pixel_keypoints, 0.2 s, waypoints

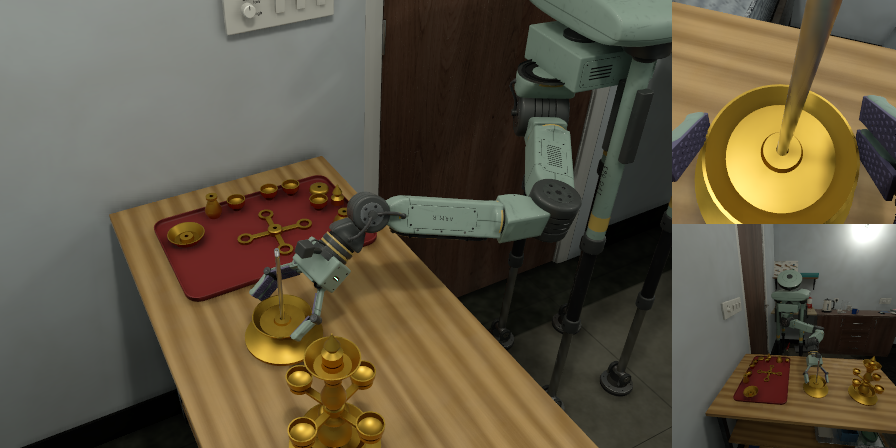R -105 163 1201, -66 75 0, -61 -54 58, 106. Base. Camera 915, -2 -80 -60

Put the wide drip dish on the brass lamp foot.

R485566506460671509424613502 B500500500
